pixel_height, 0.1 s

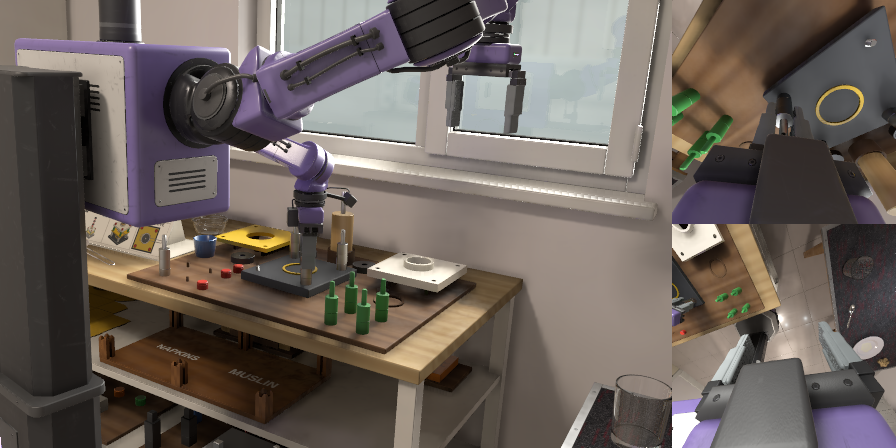R 238 97 1103, 0 100 0, 75 0 -66, 94. L -42 430 1383, 0 100 0, -13 0 99, 24. Base. Camera 515, 1 24 97, 100 -4 0

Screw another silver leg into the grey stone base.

R480121419 L307260085501501501514 B500500500
